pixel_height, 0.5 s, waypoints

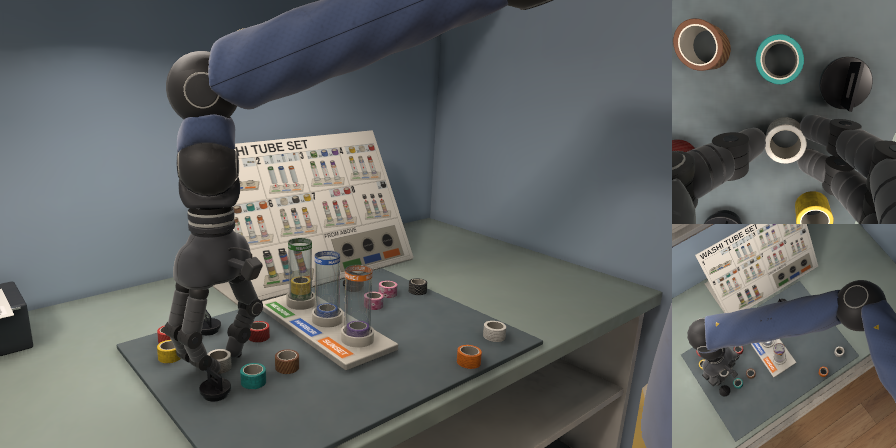R -161 407 718, 0 100 0, -67 0 -74, 26, tips 0 -26 177, 15 22 179, -15 23 179. Base. Camera 442, 0 29 96, 100 -1 0

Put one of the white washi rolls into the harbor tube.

R243312080500500500483t500508497i500495497m500494497 B500500500
